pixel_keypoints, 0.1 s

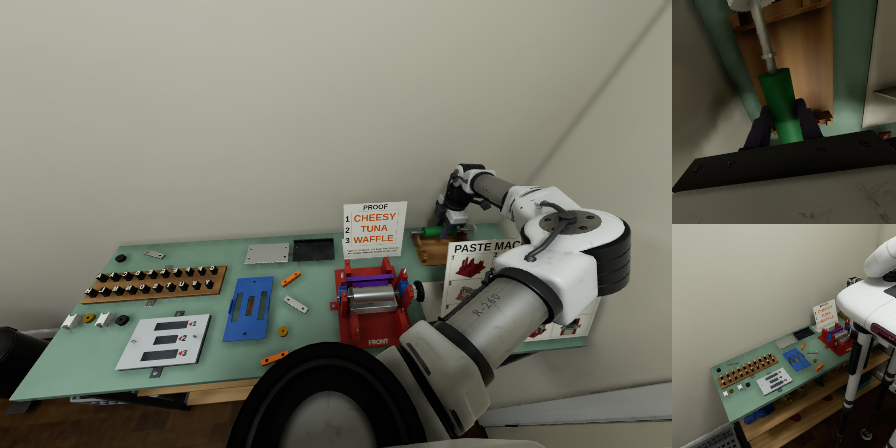R 359 22 768, 1 67 74, 6 74 -67, 34. Base. Camera 657, 0 -68 -73

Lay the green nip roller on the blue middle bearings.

R609475438594508441598523448 B500500500
